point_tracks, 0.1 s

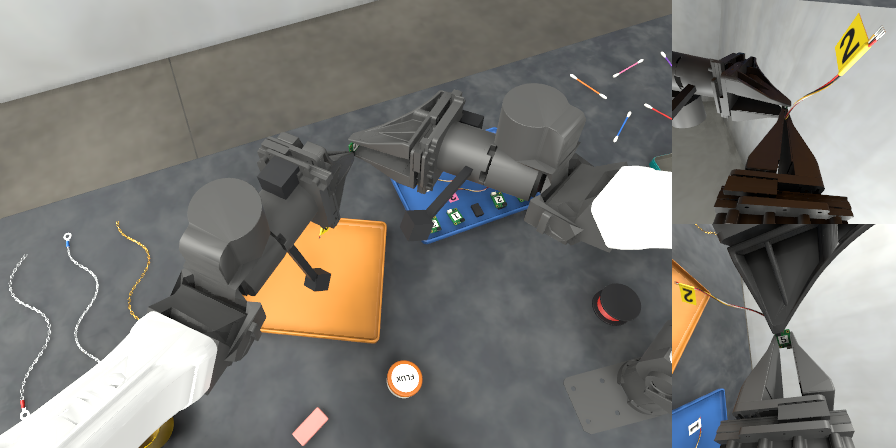R 28 -91 561, -85 -37 38, -10 -60 -80, 17. L 12 -72 554, 53 -75 40, -84 -38 39, 2. Camera 656, -2 -44 -90
0: (455.9, 179.8, 0.515)
1: (359.7, 156.4, 0.576)
2: (357.7, 133.3, 0.546)
10: (285.7, 240.2, 0.507)
11: (337.3, 157.5, 0.559)
12: (353.3, 163.8, 0.550)

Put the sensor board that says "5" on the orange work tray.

0: (455.8, 179.8, 0.515)
1: (359.5, 155.0, 0.574)
2: (357.8, 134.9, 0.548)
10: (285.7, 240.2, 0.507)
11: (333.2, 155.9, 0.561)
12: (357.4, 165.4, 0.548)
